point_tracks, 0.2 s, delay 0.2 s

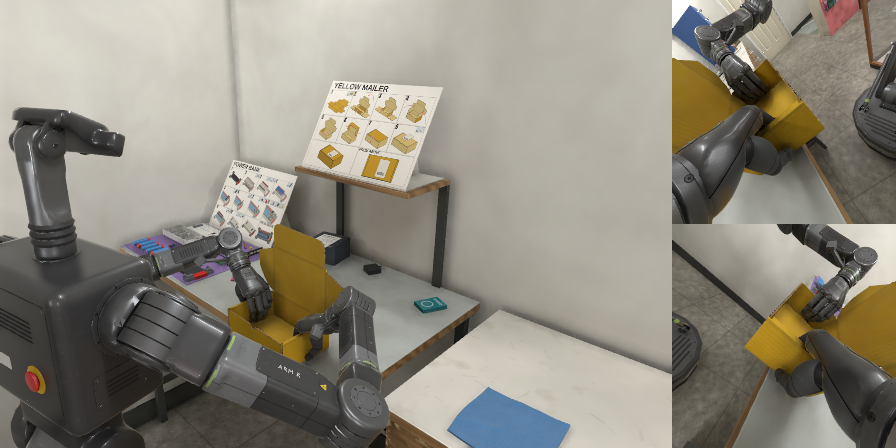R -70 321 1183, -11 89 43, -77 -35 53, 2, tips 18 44 121, 23 61 125, 4 60 124, -12 60 120, -28 59 109. L -234 258 1335, 7 96 25, -61 -16 77, 3, tips 16 -39 122, 21 -58 124, 4 -57 124, -12 -57 122, -27 -58 109. Base. Camera 720, 0 -94 -34
0: (310.6, 314.4, 1.131)
1: (309.8, 356.6, 1.177)
2: (303.0, 352.1, 1.189)
3: (0.018, 0.044, 0.121)
4: (0.023, 0.061, 0.125)
5: (0.004, 0.060, 0.124)
6: (-0.012, 0.060, 0.120)
7: (-0.028, 0.059, 0.109)
10: (244.9, 275.8, 1.305)
11: (248.2, 315.3, 1.344)
12: (252.3, 317.8, 1.326)
13: (0.016, -0.039, 0.122)
14: (0.021, -0.058, 0.124)
15: (0.004, -0.057, 0.124)
16: (-0.012, -0.057, 0.122)
17: (-0.027, -0.058, 0.109)
base: (0.000, 0.000, 0.000)

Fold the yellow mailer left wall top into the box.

0: (309.5, 322.6, 1.136)
1: (309.0, 364.8, 1.180)
2: (303.0, 360.9, 1.191)
3: (0.020, 0.067, 0.109)
4: (0.020, 0.042, 0.117)
5: (0.004, 0.053, 0.121)
6: (-0.012, 0.058, 0.120)
7: (-0.028, 0.058, 0.109)
10: (245.8, 283.8, 1.311)
11: (249.3, 323.1, 1.349)
12: (252.8, 325.4, 1.333)
13: (0.019, -0.066, 0.109)
14: (0.020, -0.042, 0.117)
15: (0.005, -0.051, 0.121)
16: (-0.012, -0.057, 0.121)
